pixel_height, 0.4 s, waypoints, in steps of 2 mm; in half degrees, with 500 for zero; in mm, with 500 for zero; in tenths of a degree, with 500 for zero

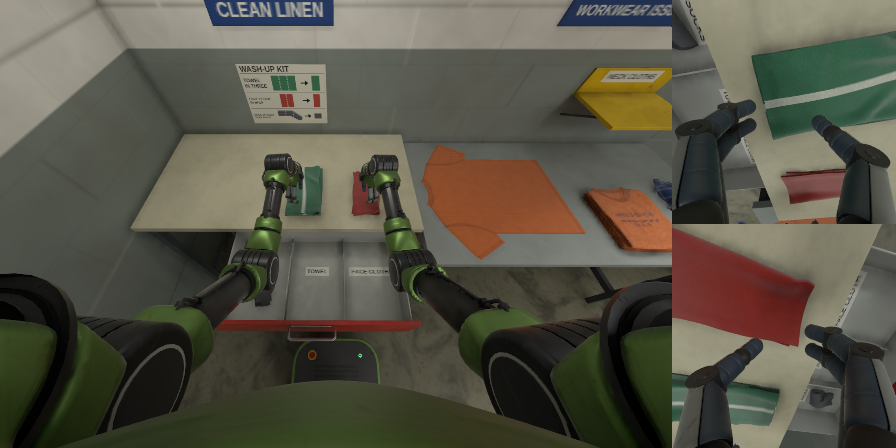R 132 738 613, 0 100 0, 31 0 -95, 46, tips 0 -32 145, 12 31 147, -12 31 147. L -164 738 619, 1 100 0, 25 0 97, 61, tips 0 40 145, 12 -39 147, -12 -38 147. Base. Camera 1707, 0 85 53, 100 0 0

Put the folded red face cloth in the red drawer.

R365202446500505499499t500500499i500500500m500500500 L302200446501497496501t500500500i500500500m500500500 B500500500
